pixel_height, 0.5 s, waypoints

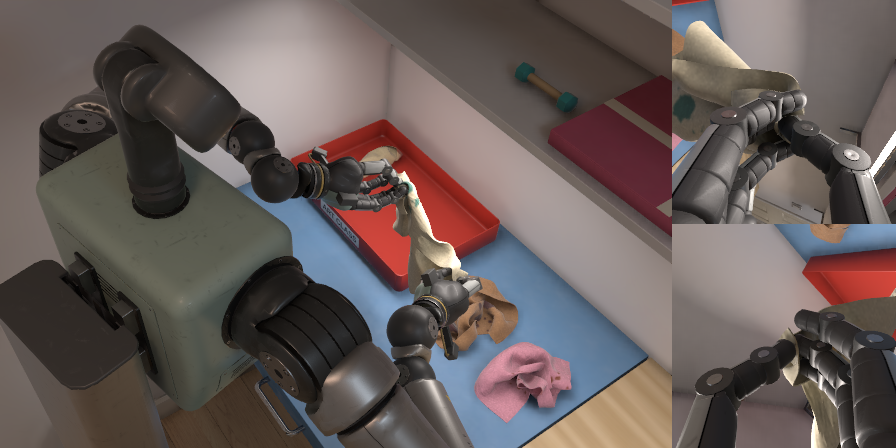R 227 1059 862, 46 45 77, -82 54 18, 0, tips 0 0 140, 23 18 147, 0 13 149, -23 18 147. L 106 939 985, 86 37 35, 35 -93 13, 0, tips 0 4 145, 23 7 143, 0 -13 148, -23 6 143. Base. Camera 1349, 0 73 69, 100 -1 0

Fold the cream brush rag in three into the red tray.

R460281290t500506497i500500500m500490496r500500500 L393184411t500485492i500500500m500514495r500501500
